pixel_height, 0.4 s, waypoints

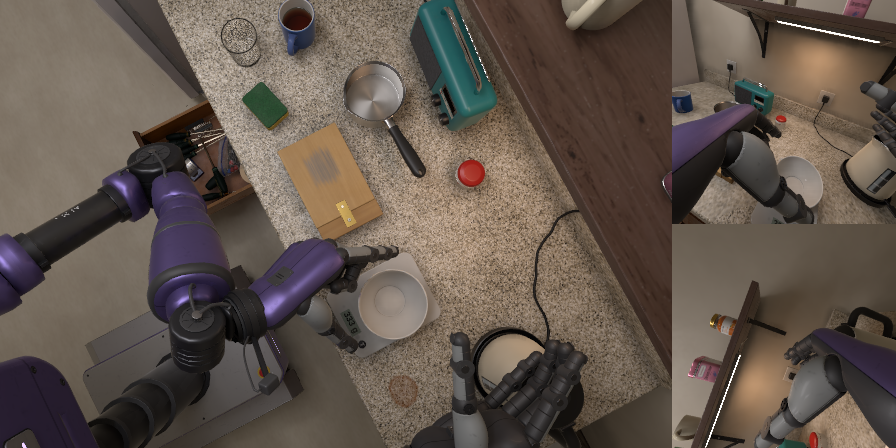R 282 728 -165, 21 -17 96, 96 23 -17, 168, tips 26 -18 216, 37 182 218, 7 183 219, -22 184 213, -49 181 180. L 63 899 -93, 67 68 -29, -41 0 -91, 121, tips 26 19 216, 26 -181 218, 11 -77 130, -17 -70 113, -38 -69 103. Camera 1074, 0 100 5, 100 0 0

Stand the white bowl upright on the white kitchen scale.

R516354346500500500500 L363293194498500495501t500500501i500499500m500501499r500500503l501501502
